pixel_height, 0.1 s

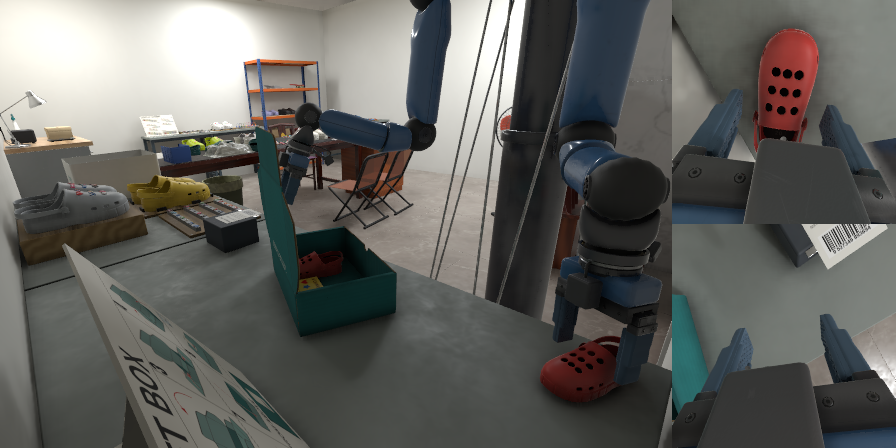R -153 252 935, -35 93 -12, -33 0 94, 71. L 335 340 382, -1 100 -8, -25 7 96, 80. Base. Camera 387, -2 34 94, 100 4 0

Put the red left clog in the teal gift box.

R284195135 L589361030500500500497 B500500500
